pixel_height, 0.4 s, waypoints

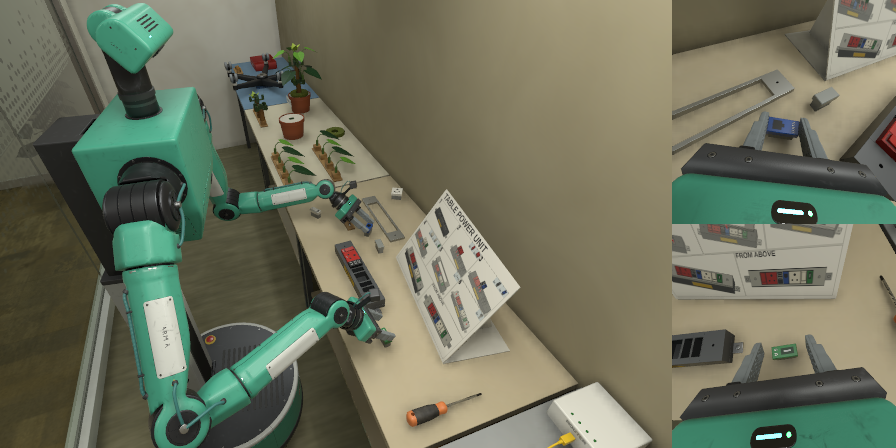R 91 862 642, 65 70 28, 39 0 -92, 60. L 81 902 1127, 73 58 -35, -43 -1 -90, 43. Base. Camera 942, -3 62 78, 100 4 0

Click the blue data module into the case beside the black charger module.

R383325080 L367217079500502500490
